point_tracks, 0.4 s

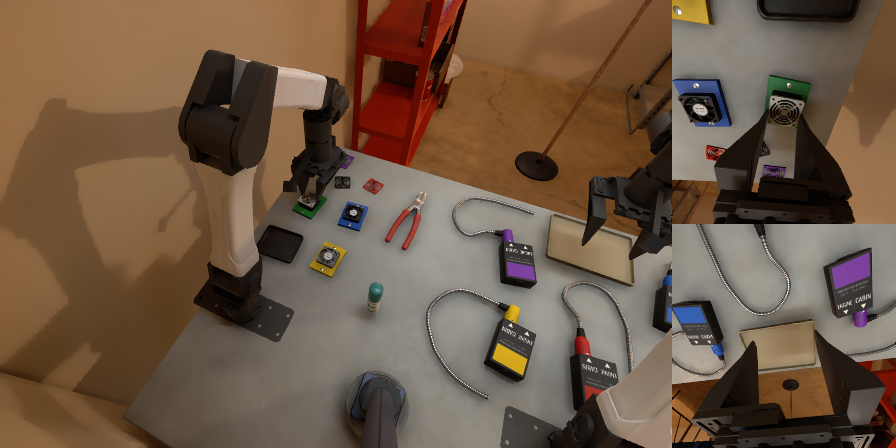R 497 42 605, 0 62 79, -92 -32 25, 75. L -61 -70 784, -1 60 80, -86 -42 30, 39. Camera 635, 0 -58 -81
0: (659.2, 202.0, 0.510)
1: (638.5, 255.0, 0.593)
2: (579.9, 237.6, 0.616)
10: (306.0, 154.6, 0.688)
11: (298.7, 188.5, 0.793)
12: (319.6, 198.3, 0.775)

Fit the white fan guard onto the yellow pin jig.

0: (659.1, 202.0, 0.510)
1: (638.5, 255.0, 0.593)
2: (579.9, 237.6, 0.616)
10: (306.1, 153.5, 0.684)
11: (299.9, 188.1, 0.789)
12: (319.4, 197.1, 0.772)
